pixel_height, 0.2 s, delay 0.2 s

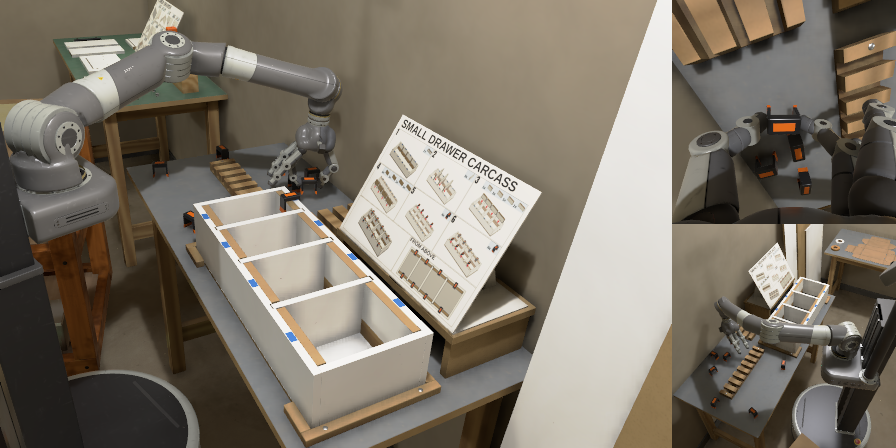R -41 763 1565, -12 99 -2, -98 -12 -14, 37, tips 0 -32 175, 30 108 170, 0 28 177, -30 107 170. Base. Camera 835, 2 50 87, 100 -5 0

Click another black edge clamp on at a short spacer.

R309162150500495501485t500528490i500492505m500460481r500489506 B500500500
